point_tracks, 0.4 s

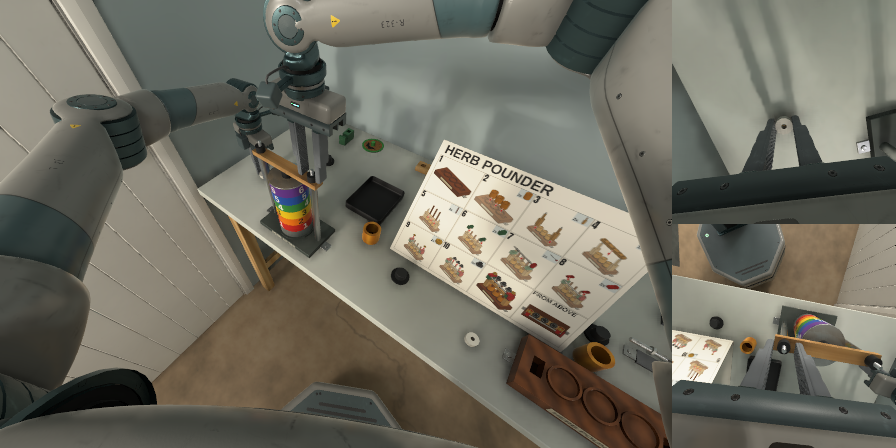R -49 -107 550, 0 61 79, -81 -46 36, 35. L -239 -167 892, 0 61 79, 69 57 -44, 27. Base. Head 8 52. Camera 624, 0 -61 -79
0: (306.0, 115.7, 0.456)
1: (321.7, 175.8, 0.540)
2: (300.7, 165.3, 0.560)
10: (254.0, 141.3, 0.797)
11: (266.7, 175.8, 0.882)
12: (258.6, 168.8, 0.902)
base: (0.000, 0.000, 0.000)
head: (0.141, 0.908)

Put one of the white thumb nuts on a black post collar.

0: (322.5, 85.6, 0.401)
1: (337.0, 157.7, 0.485)
2: (313.2, 146.7, 0.505)
10: (254.9, 116.1, 0.735)
11: (267.9, 155.4, 0.821)
12: (260.2, 149.2, 0.839)
